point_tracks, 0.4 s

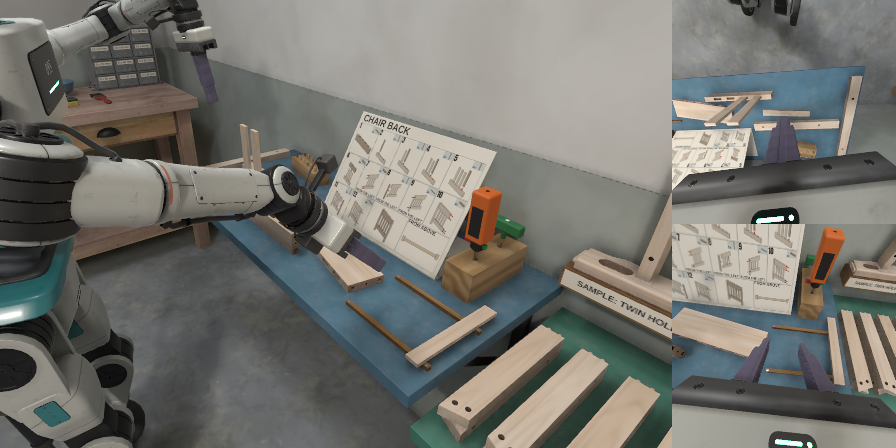R 56 58 783, 57 41 72, 59 40 -70, 54. L -323 -329 1104, 16 85 51, -66 -29 69, 0. Base. Camera 563, 1 -87 -49
0: (327.9, 228.6, 0.697)
1: (352.9, 245.6, 0.808)
2: (378.7, 263.7, 0.757)
10: (196.3, 47.9, 1.043)
11: (209.3, 96.3, 1.111)
12: (212.9, 96.9, 1.097)
base: (0.000, 0.000, 0.000)

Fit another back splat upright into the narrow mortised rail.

0: (368.2, 269.1, 0.649)
1: (389.0, 281.5, 0.761)
2: (419.1, 303.4, 0.709)
10: (196.3, 47.9, 1.043)
11: (209.3, 96.3, 1.111)
12: (213.0, 96.9, 1.097)
